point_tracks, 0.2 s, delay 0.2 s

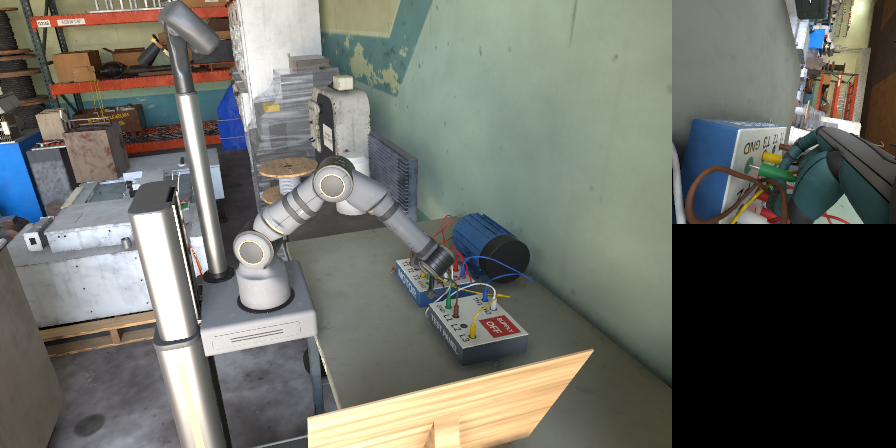R 265 133 1322, 55 36 75, -69 -31 65, 2, tips 13 28 90, 17 47 92, 6 38 52. Base. Camera 764, -6 -91 -41
0: (410.7, 257.1, 1.231)
1: (432.2, 271.6, 1.314)
2: (425.8, 268.7, 1.329)
3: (0.013, 0.028, 0.090)
4: (0.017, 0.047, 0.092)
5: (0.006, 0.038, 0.052)
base: (0.000, 0.000, 0.000)

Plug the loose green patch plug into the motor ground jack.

0: (410.4, 258.5, 1.229)
1: (431.7, 272.9, 1.312)
2: (425.8, 270.2, 1.326)
3: (0.017, 0.048, 0.078)
4: (0.020, 0.027, 0.078)
